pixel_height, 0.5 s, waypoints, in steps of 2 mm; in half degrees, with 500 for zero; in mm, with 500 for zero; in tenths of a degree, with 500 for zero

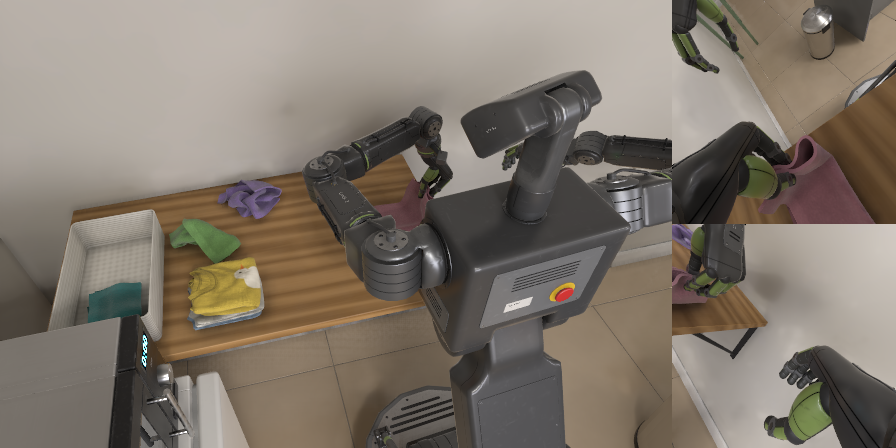R 468 865 1048, -17 96 20, -62 -26 74, 52, tips 15 13 124, 21 80 125, 4 80 125, -13 81 122, -28 83 109. L 211 879 987, -39 92 -9, -89 -40 -21, 1, tips 14 -38 125, 21 -54 127, 5 -53 126, -13 -47 122, -27 -49 109. Base. Camera 1863, -2 71 71, 100 3 0

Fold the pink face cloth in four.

R516173499500500500501t500500500i500500500m500500500r500500500l499500501 L414190501505500476499t503475490i499515494m500508496r500499500l500500500 B500500500
